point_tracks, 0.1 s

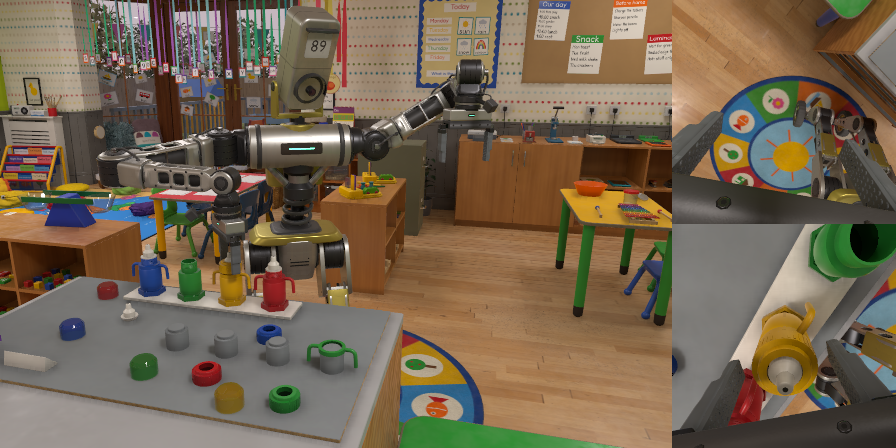R -262 98 1313, -1 96 27, -49 -24 84, 78. L 329 -172 1360, 0 96 27, -98 6 -20, 110. Base. Camera 571, 0 -96 -27
0: (226.6, 215.9, 1.281)
1: (235.6, 269.0, 1.272)
2: (222.8, 257.0, 1.355)
10: (466.6, 108.1, 1.328)
11: (439.6, 156.7, 1.347)
12: (486.7, 155.2, 1.373)
base: (0.000, 0.000, 0.000)

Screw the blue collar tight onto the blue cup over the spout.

0: (226.2, 206.9, 1.275)
1: (235.2, 260.2, 1.266)
2: (222.3, 248.7, 1.349)
10: (466.5, 108.1, 1.327)
11: (439.5, 156.7, 1.346)
12: (486.6, 155.2, 1.373)
